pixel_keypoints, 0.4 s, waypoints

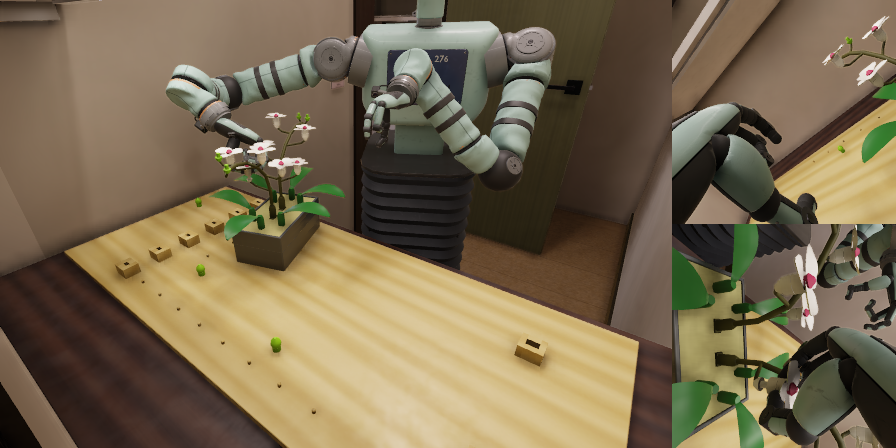R -176 -102 757, 11 99 -2, 99 -10 14, 5, tips 15 25 91, 16 48 92, 6 37 54. L 73 -160 723, -25 96 9, 41 2 91, 39, tips 13 -4 96, 13 -75 97, 5 -36 62. Base. Camera 474, -3 -87 -49

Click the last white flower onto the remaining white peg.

R408341502409428503418427502t500504498i501495497m500500500 L552285500t500499500i500500500m500500500 B500500500
